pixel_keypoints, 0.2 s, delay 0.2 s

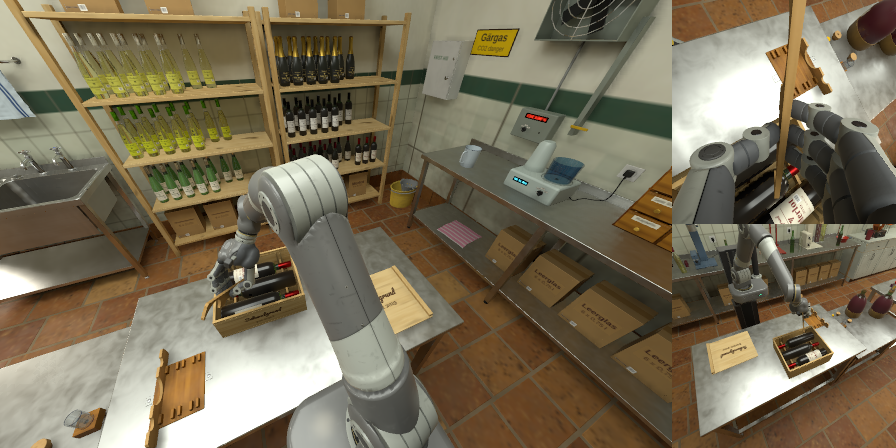R -339 207 713, -37 91 21, -93 -36 -6, 3, tips 0 -16 176, 30 12 178, 0 11 178, -30 11 178. Base. Camera 891, 0 -77 -64

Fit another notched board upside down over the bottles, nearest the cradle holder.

R390544541393582591388582588t500508497i500497499m500495498r500496498 B500500500
